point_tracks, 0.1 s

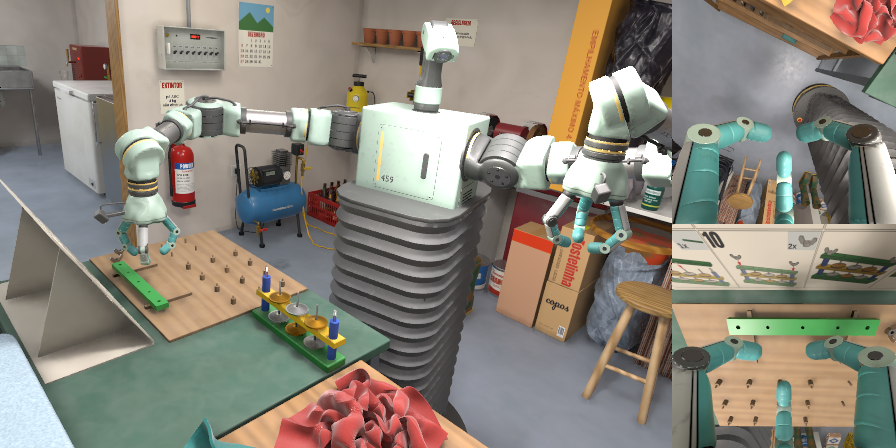R -419 73 1075, -7 93 37, -24 -37 90, 53, tips 0 -34 135, 30 17 136, -30 17 136. L 399 37 794, -7 93 36, -99 -3 -13, 31, tips 0 23 132, 20 -12 133, -20 -12 133. Base. Camera 1410, 8 -93 -36
0: (143.3, 204.9, 1.031)
1: (145.5, 262.8, 1.042)
2: (149.2, 248.7, 1.108)
3: (0.000, -0.034, 0.135)
4: (0.030, 0.017, 0.136)
5: (-0.030, 0.017, 0.136)
10: (596.2, 175.2, 0.751)
11: (562.4, 245.1, 0.791)
12: (590.8, 245.7, 0.798)
13: (0.000, 0.023, 0.132)
14: (0.020, -0.012, 0.133)
15: (-0.020, -0.012, 0.133)
base: (0.000, 0.000, 0.000)

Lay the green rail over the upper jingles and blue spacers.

0: (129.4, 206.3, 1.040)
1: (131.2, 263.7, 1.051)
2: (135.8, 249.5, 1.117)
3: (0.000, -0.035, 0.134)
4: (0.031, 0.017, 0.136)
10: (596.3, 175.2, 0.751)
11: (562.4, 245.1, 0.791)
12: (590.9, 245.8, 0.798)
